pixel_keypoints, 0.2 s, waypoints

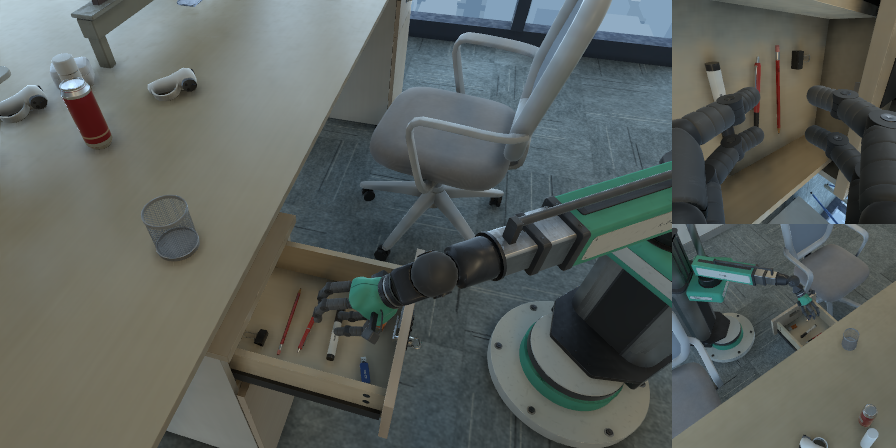R -8 178 875, -67 40 63, -72 -56 -41, 35, tips 18 -26 147, 18 26 146, -18 26 146, -18 -26 146. Camera 1428, -1 -68 -74

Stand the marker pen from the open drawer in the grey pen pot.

R540613508505650508484629508i500500500m500500500r500500500
